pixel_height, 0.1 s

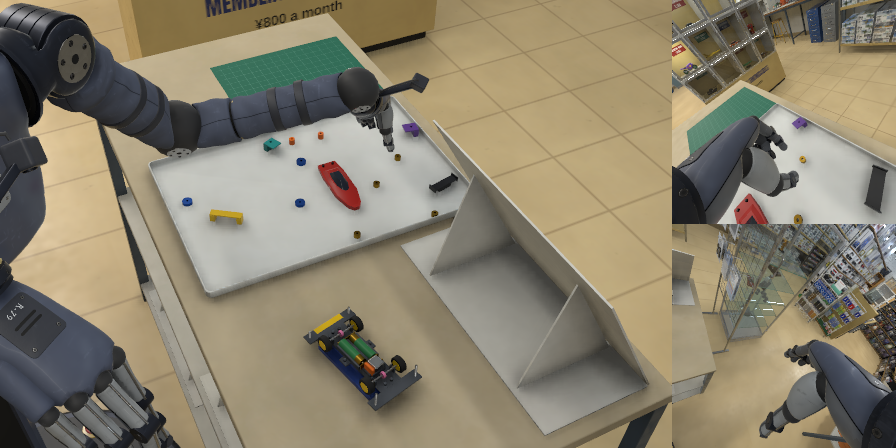R -190 542 341, 0 100 0, 91 0 -43, 96, tips 15 -12 123, 21 106 124, 4 106 125, -13 107 122, -28 104 102. L 103 937 1198, 26 96 2, -1 3 -100, 21, tips 15 -21 125, 15 -72 126, 7 -43 74, -10 -40 66, -21 -39 59. Base. Camera 1010, 0 70 71, 100 0 0

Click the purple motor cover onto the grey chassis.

R093412468t500500500 L400124065500486495499t500500500i500500500m500500500r500500500l500500500 B500500500
